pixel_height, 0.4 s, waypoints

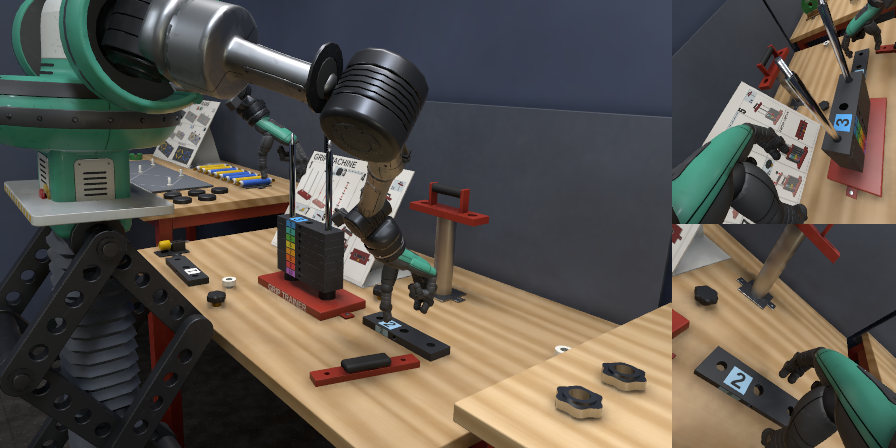R 133 414 967, 1 100 -1, 81 0 59, 66, tips 15 7 124, 23 87 126, 6 88 126, -10 40 66, -22 40 59. L -127 233 1345, 0 100 -1, -99 0 14, 65, tips 15 -7 125, 24 -87 125, 7 -86 126, -10 -40 66, -21 -39 60. Base. Camera 483, 0 25 97, 100 -2 0

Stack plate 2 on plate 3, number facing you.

R403310064500500500499t500502500i500499500m500499500r500500500l500500500 L280174250501500500501t500500500i500500500m500500500r500500499l499499499 B500500500
